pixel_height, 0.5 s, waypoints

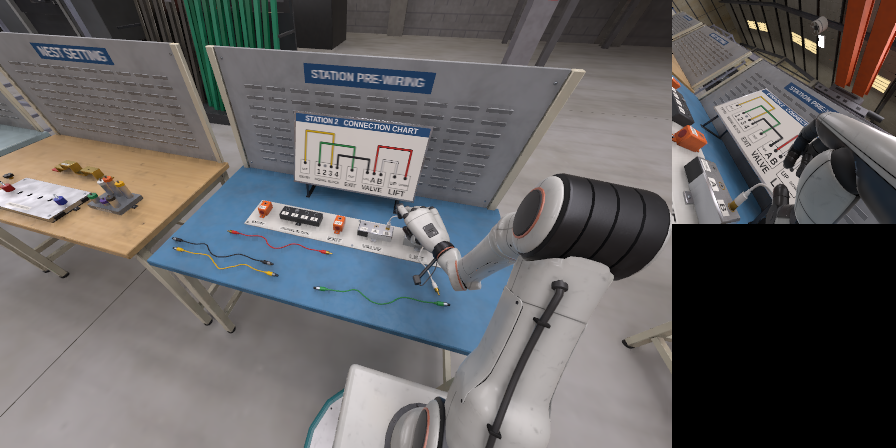R 245 629 613, -12 62 78, -41 -74 53, 14, tips 24 42 155, 25 92 156, 9 62 105, -14 57 94, -30 55 84. Base. Camera 780, 0 72 69, 100 0 0

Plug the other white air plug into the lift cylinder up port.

R394234136493415497500i500499500m500500500r500500500l500500500 B500500500
